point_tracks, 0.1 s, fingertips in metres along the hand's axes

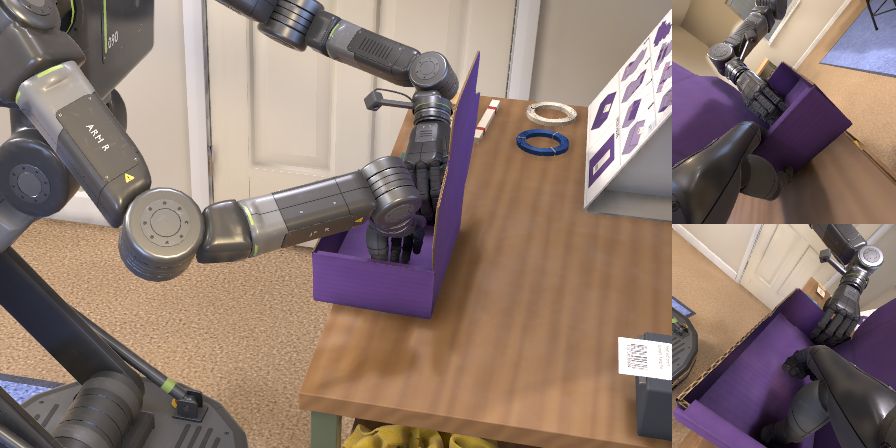R 69 70 1639, -1 86 51, 18 -50 84, 80, tips 14 -3 124, 21 94 126, 4 92 125, -12 95 121, -28 96 107. L 141 -23 1786, 12 97 23, 27 -26 93, 4, tips 16 -43 121, 21 -62 124, 5 -62 124, -12 -64 121, -27 -67 109. Base. Camera 1662, 2 -86 -50
0: (385.4, 199.5, 1.578)
1: (377.2, 289.4, 1.597)
2: (387.1, 252.6, 1.682)
3 thumb: (0.014, -0.003, 0.124)
4 index: (0.021, 0.094, 0.126)
5 middle: (0.004, 0.092, 0.125)
6 ring: (-0.012, 0.095, 0.121)
7 little: (-0.028, 0.096, 0.107)
10: (415.7, 134.6, 1.759)
11: (424.6, 206.7, 1.797)
12: (421.7, 210.3, 1.775)
13 thumb: (0.016, -0.043, 0.121)
14 index: (0.021, -0.062, 0.124)
15 middle: (0.005, -0.062, 0.124)
16 ring: (-0.012, -0.064, 0.121)
17 little: (-0.027, -0.067, 0.109)
base: (0.000, 0.000, 0.000)

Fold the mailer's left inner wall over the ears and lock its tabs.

0: (383.9, 206.8, 1.580)
1: (375.3, 295.7, 1.602)
2: (385.1, 258.8, 1.684)
3 thumb: (0.015, 0.000, 0.125)
5 middle: (0.004, 0.094, 0.125)
7 little: (-0.027, 0.097, 0.106)
10: (406.6, 136.4, 1.754)
11: (424.3, 206.6, 1.793)
12: (421.8, 210.3, 1.775)
13 thumb: (0.018, -0.064, 0.111)
14 index: (0.020, -0.051, 0.120)
15 middle: (0.004, -0.054, 0.120)
16 ring: (-0.012, -0.060, 0.120)
17 little: (-0.027, -0.065, 0.109)
